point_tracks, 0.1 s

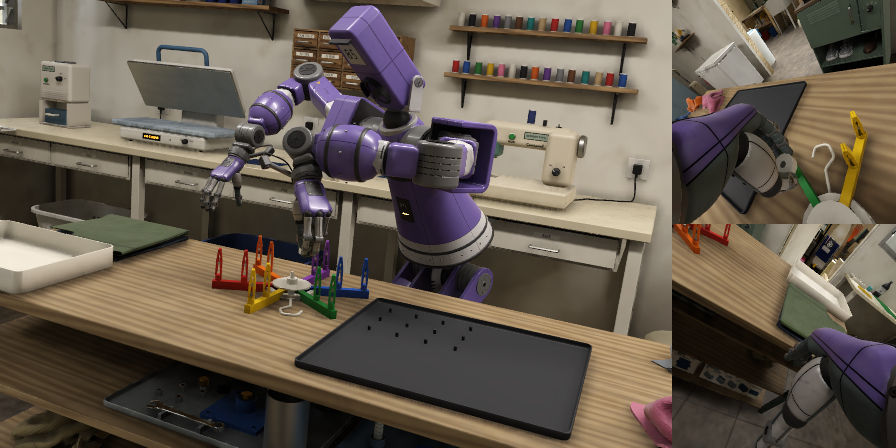R -317 -55 2039, -9 97 22, -56 13 -82, 96, tips 15 -12 123, 21 106 124, 4 106 125, -13 107 122. L -63 49 1452, -9 97 21, -39 -23 89, 21, tips 15 -30 124, 23 -65 125, 6 -67 125, -10 -37 59. Base. Camera 489, 9 -97 -22
0: (226.9, 162.3, 2.013)
1: (238.0, 201.6, 2.086)
2: (210.2, 206.0, 1.991)
3: (0.015, -0.012, 0.123)
4: (0.021, 0.106, 0.124)
5: (0.004, 0.106, 0.125)
6: (-0.013, 0.107, 0.122)
10: (308.9, 189.1, 1.426)
11: (300.5, 244.4, 1.470)
12: (307.6, 249.6, 1.434)
13: (0.015, -0.030, 0.124)
14: (0.023, -0.065, 0.125)
15: (0.006, -0.067, 0.125)
16: (-0.010, -0.037, 0.059)
base: (0.000, 0.000, 0.000)

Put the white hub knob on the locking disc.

0: (226.8, 162.3, 2.012)
1: (237.9, 201.7, 2.086)
2: (210.1, 206.1, 1.991)
10: (301.1, 187.7, 1.468)
11: (293.5, 242.3, 1.505)
12: (299.3, 245.5, 1.484)
13: (0.017, -0.054, 0.115)
14: (0.022, -0.054, 0.121)
15: (0.006, -0.054, 0.120)
16: (-0.010, -0.038, 0.058)
